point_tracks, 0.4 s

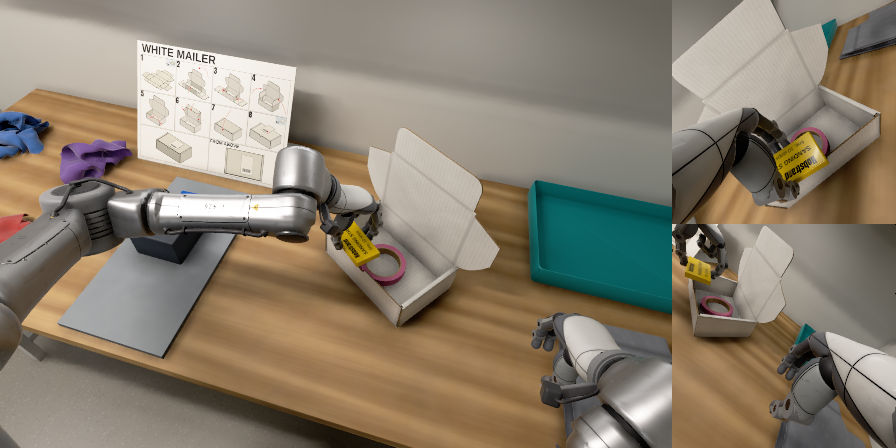R 320 210 627, -1 59 81, 21 -79 58, 40, tips 14 23 134, 25 79 135, 7 79 135, -11 43 71. L 37 28 823, -3 66 75, -85 38 -37, 48, tips 13 -17 134, 25 -81 135, 7 -82 135, -11 -47 60. Base. Camera 754, 3 -65 -76
0: (583.6, 330.6, 0.530)
1: (546.3, 379.9, 0.610)
2: (542.8, 341.6, 0.644)
3: (0.014, 0.023, 0.134)
4: (0.025, 0.079, 0.135)
5: (0.007, 0.079, 0.135)
6: (-0.011, 0.043, 0.071)
10: (357.7, 194.4, 0.733)
11: (339.2, 243.9, 0.811)
12: (367.6, 230.6, 0.836)
13: (0.013, -0.017, 0.134)
14: (0.025, -0.081, 0.135)
15: (0.007, -0.082, 0.135)
16: (-0.011, -0.047, 0.060)
base: (0.000, 0.000, 0.000)

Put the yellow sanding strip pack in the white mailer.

0: (584.0, 330.9, 0.530)
1: (546.5, 380.1, 0.610)
2: (543.0, 341.8, 0.644)
3: (0.014, 0.022, 0.134)
5: (0.007, 0.078, 0.135)
10: (390.2, 206.5, 0.766)
11: (373.3, 251.9, 0.846)
12: (392.4, 239.8, 0.868)
13: (0.015, -0.048, 0.127)
14: (0.024, -0.066, 0.132)
15: (0.006, -0.068, 0.131)
